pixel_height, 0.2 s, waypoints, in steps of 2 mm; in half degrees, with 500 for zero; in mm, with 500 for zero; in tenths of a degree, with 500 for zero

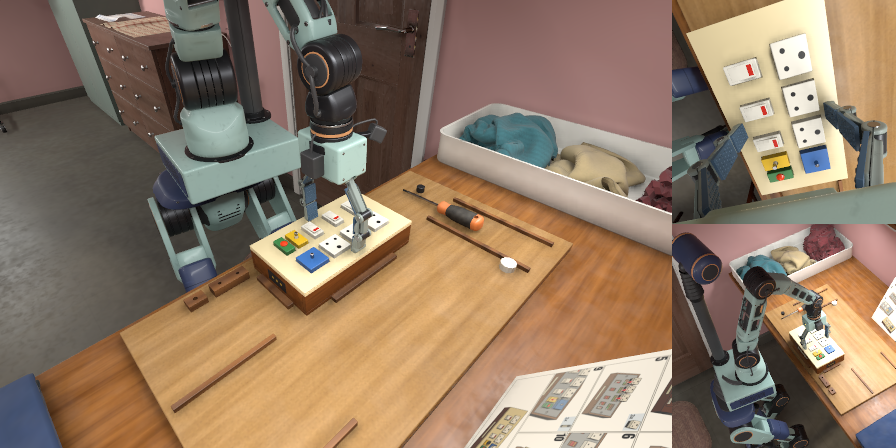R -9 416 523, 0 100 0, 68 0 -73, 114. Base. Camera 1278, -1 61 79, 100 1 0

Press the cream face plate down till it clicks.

R333228431500501500498 B501500500
